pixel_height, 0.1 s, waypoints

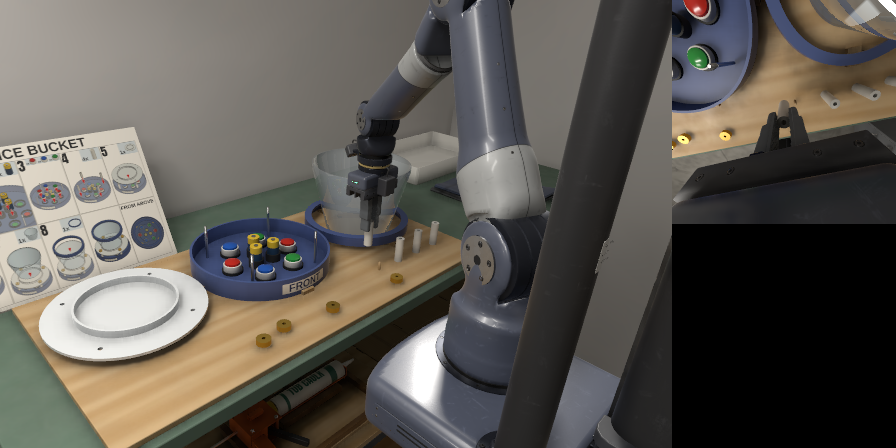R 91 460 994, 0 100 0, 67 0 74, 17. Base. Camera 583, 2 42 91, 100 -4 0

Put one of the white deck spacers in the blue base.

R327204161500478500483 B501499500
